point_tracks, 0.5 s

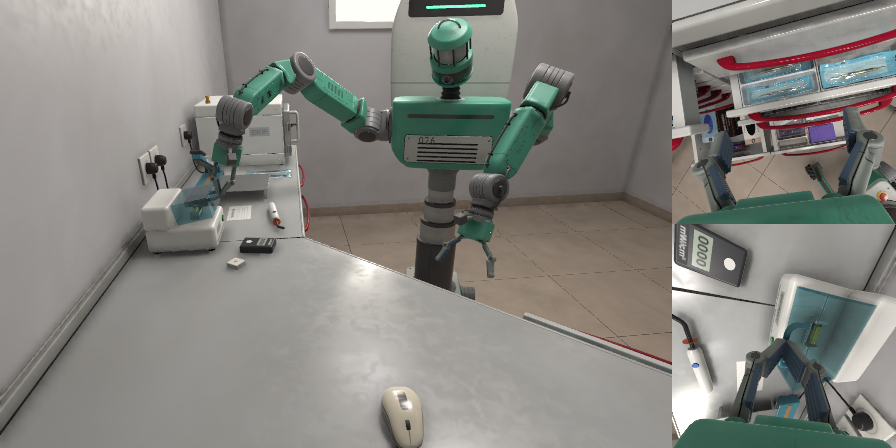R -318 -93 1137, -27 89 36, -96 -20 -21, 0. L 324 115 1048, -29 96 2, -77 -25 59, 116. Base. Camera 662, -1 -92 -40
0: (227.5, 147.7, 1.094)
1: (223.7, 190.2, 1.139)
2: (216.3, 188.6, 1.135)
10: (476.3, 223.3, 1.045)
11: (437.7, 260.3, 1.088)
12: (488.6, 277.0, 1.007)
base: (0.000, 0.000, 0.000)

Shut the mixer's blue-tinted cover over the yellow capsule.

0: (229.4, 160.9, 1.109)
1: (225.7, 202.3, 1.155)
2: (218.4, 200.8, 1.150)
10: (476.5, 223.1, 1.045)
11: (437.9, 260.2, 1.088)
12: (488.7, 276.9, 1.007)
